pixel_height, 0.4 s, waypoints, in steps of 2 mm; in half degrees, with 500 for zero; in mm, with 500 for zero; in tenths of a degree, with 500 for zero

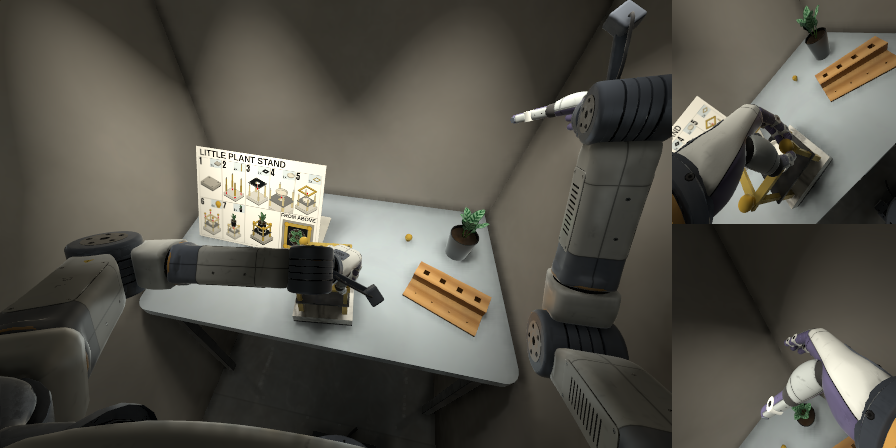R 386 247 486, -20 57 80, 97 0 24, 96, tips 15 -12 123, 21 106 124, 4 106 125, -13 107 122, -28 104 102. L 23 561 317, 0 100 0, -47 0 -88, 16, tips 16 -31 124, 23 -62 125, 6 -63 124, -10 -40 63, -21 -40 57. Base. Camera 1568, 0 75 66, 100 0 0

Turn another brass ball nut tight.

R546114660500500500500t500500500i500500500r500500500 L345282504499587500486t500488496i499507498m500506498r500500495l500500498 B499500500
